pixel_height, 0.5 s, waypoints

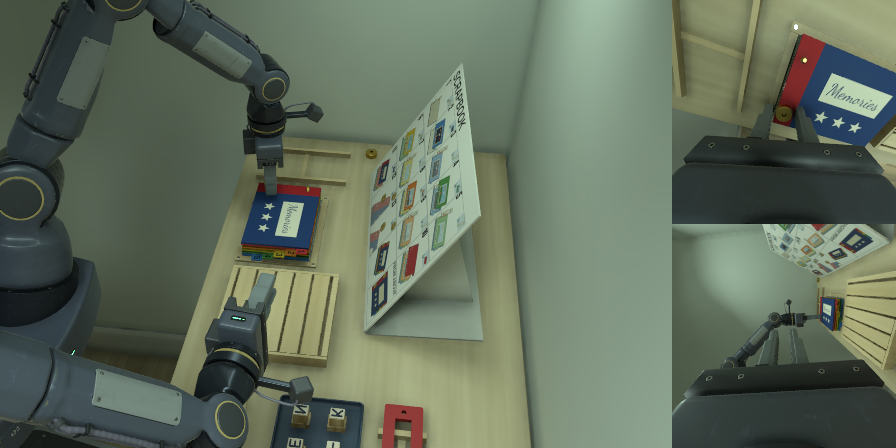R -80 750 720, 22 0 97, 0 100 0, 15. L -109 916 1161, 0 100 0, 13 0 -99, 32. Base. Camera 966, 1 66 75, 100 -2 0

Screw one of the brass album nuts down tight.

R265288216500500500500 L269181050500501500468 B500500500
